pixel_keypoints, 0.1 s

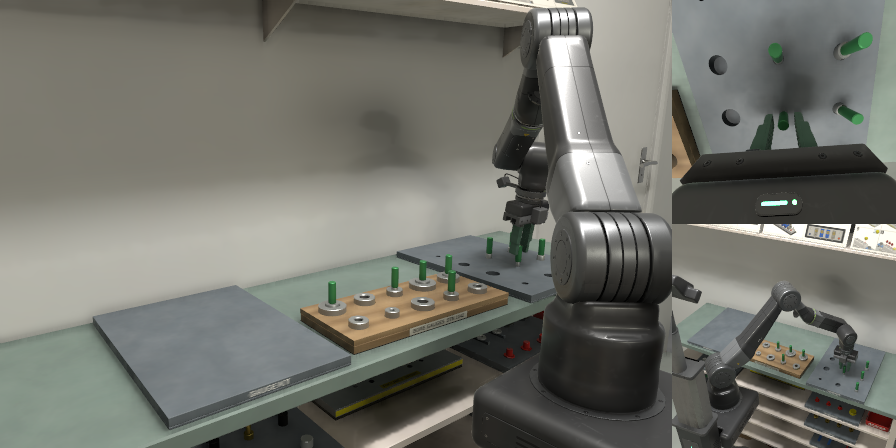R 448 59 1318, -8 94 33, 82 -13 56, 29. Base. Camera 420, 0 -97 -23

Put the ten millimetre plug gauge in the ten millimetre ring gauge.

R690470501674542501687537501 B500500500
